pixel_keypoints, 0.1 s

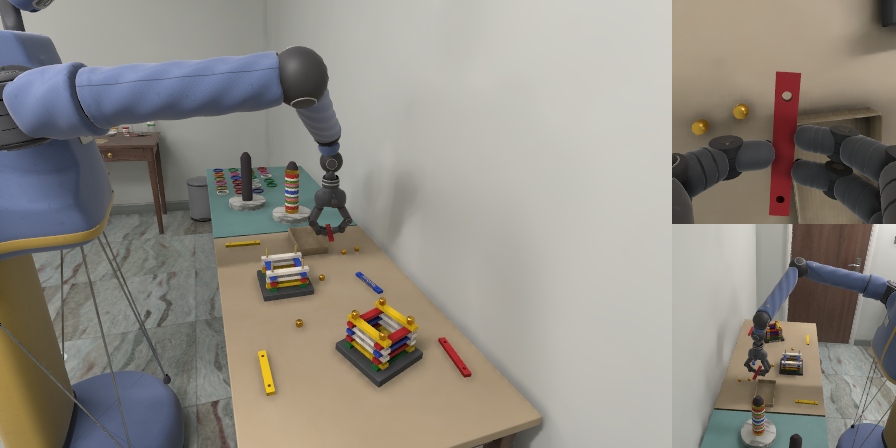R -24 33 1344, -3 91 41, -99 2 -13, 14, tips 0 -19 158, 15 17 160, -15 17 159. Base. Camera 644, 5 -92 -40

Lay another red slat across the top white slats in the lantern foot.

R486466454487514454482514455t500503498i500496499m500497499 B500500500
